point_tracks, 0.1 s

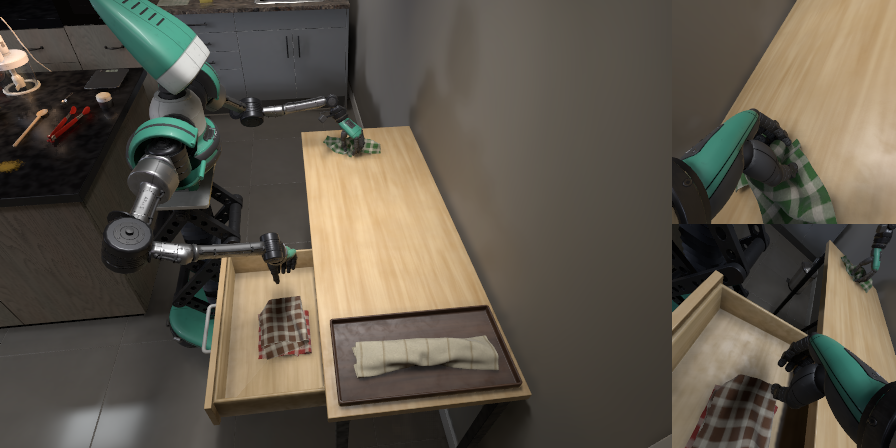R -176 156 1232, -1 81 59, 6 -59 80, 28, tips 15 25 124, 21 69 126, 4 68 125, -13 69 122, -27 71 109. L 64 -313 1722, -1 71 70, -85 -37 37, 27, tips 15 -21 125, 21 -62 126, 4 -64 125, -13 -65 121, -28 -66 109. Base. Camera 1863, 0 -71 -70
0: (274.3, 243.4, 1.161)
1: (276.1, 279.4, 1.212)
2: (278.9, 268.5, 1.251)
3: (0.015, 0.025, 0.124)
4: (0.021, 0.069, 0.126)
5: (0.004, 0.068, 0.125)
6: (-0.013, 0.069, 0.122)
7: (-0.027, 0.071, 0.109)
10: (350.8, 125.1, 1.638)
11: (345.1, 148.2, 1.731)
12: (354.7, 151.6, 1.713)
13: (0.015, -0.021, 0.125)
14: (0.021, -0.062, 0.126)
15: (0.004, -0.064, 0.125)
16: (-0.013, -0.065, 0.121)
17: (-0.028, -0.066, 0.109)
base: (0.000, 0.000, 0.000)

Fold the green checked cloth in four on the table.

0: (274.5, 243.4, 1.161)
1: (276.3, 279.3, 1.213)
2: (279.1, 268.5, 1.251)
3: (0.014, 0.025, 0.124)
4: (0.020, 0.069, 0.126)
5: (0.004, 0.069, 0.125)
7: (-0.027, 0.070, 0.109)
10: (350.7, 125.8, 1.641)
11: (346.2, 149.3, 1.731)
12: (353.5, 151.9, 1.718)
13: (0.015, -0.028, 0.125)
14: (0.021, -0.056, 0.126)
15: (0.004, -0.059, 0.125)
16: (-0.013, -0.060, 0.121)
17: (-0.028, -0.061, 0.109)
